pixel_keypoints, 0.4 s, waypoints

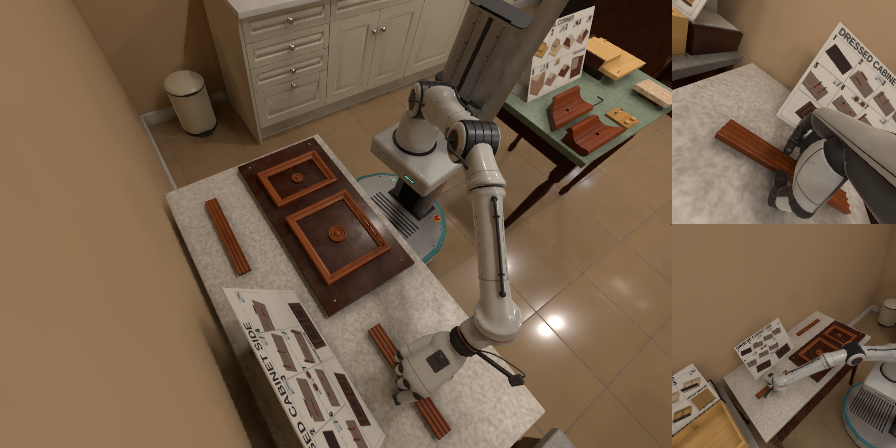R 188 405 786, -17 56 81, -84 34 -41, 17, tips 24 39 155, 25 92 156, 9 62 93, -14 58 82, -30 58 74. Base. Camera 873, 7 -51 -86

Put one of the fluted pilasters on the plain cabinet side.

R597715447580725450572731458t502513495i502489495m500502497r500501498l500501498
